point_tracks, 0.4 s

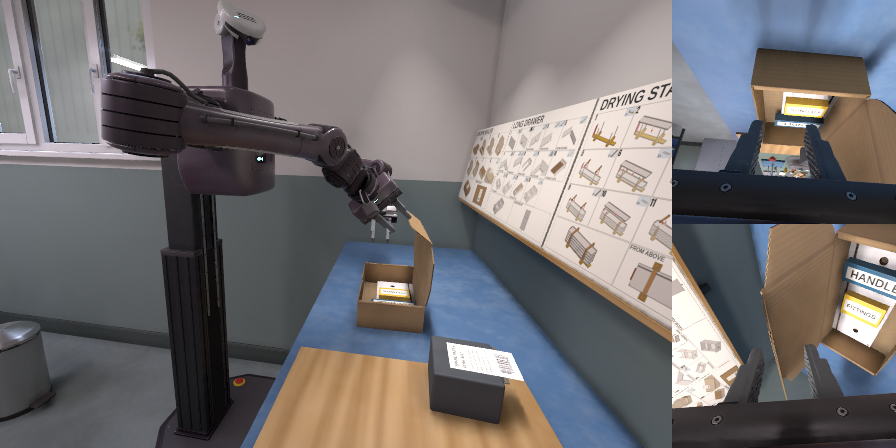R 150 -8 756, 66 51 55, -72 64 27, 39. L 155 46 1098, -12 87 -49, 99 6 -15, 40. Base. Camera 437, 3 -97 -22
0: (367.1, 191.4, 0.690)
1: (406.7, 211.8, 0.748)
2: (387.8, 227.5, 0.764)
10: (381.1, 207.3, 1.157)
11: (388.0, 236.7, 1.094)
12: (370.7, 235.6, 1.103)
base: (0.000, 0.000, 0.000)

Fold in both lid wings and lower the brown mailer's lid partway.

0: (400.3, 201.7, 0.589)
1: (425.4, 231.4, 0.671)
2: (398.6, 239.2, 0.685)
10: (396.6, 197.8, 1.190)
11: (404.4, 224.5, 1.119)
12: (387.5, 223.5, 1.128)
